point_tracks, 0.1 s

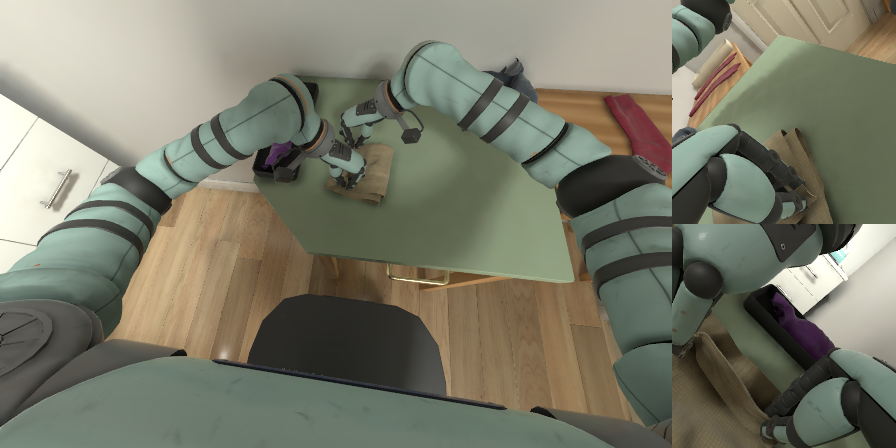R 39 -182 509, -3 33 94, -98 -22 4, 0, tips 12 30 105, 16 42 105, 4 43 106. L 25 -86 475, 4 34 94, -100 -6 6, 0, tips 13 -31 105, 19 -42 105, 3 -42 105. Base. Camera 1204, -4 -33 -94
0: (359.5, 97.6, 0.395)
1: (356.5, 143.7, 0.508)
2: (347.9, 141.9, 0.509)
3: (0.012, 0.030, 0.105)
4: (0.016, 0.042, 0.105)
5: (0.004, 0.043, 0.106)
10: (347.5, 144.6, 0.362)
11: (341.9, 182.2, 0.476)
12: (351.4, 182.7, 0.475)
13: (0.013, -0.031, 0.105)
14: (0.019, -0.042, 0.105)
15: (0.003, -0.042, 0.105)
base: (0.000, 0.000, 0.000)

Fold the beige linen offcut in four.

0: (359.6, 97.5, 0.395)
1: (356.6, 143.7, 0.508)
2: (348.0, 141.9, 0.509)
3: (0.013, 0.035, 0.103)
4: (0.018, 0.045, 0.106)
5: (0.004, 0.048, 0.105)
10: (347.8, 144.7, 0.362)
11: (342.0, 182.3, 0.476)
12: (351.4, 182.7, 0.475)
13: (0.013, -0.033, 0.103)
14: (0.018, -0.045, 0.105)
15: (0.004, -0.048, 0.105)
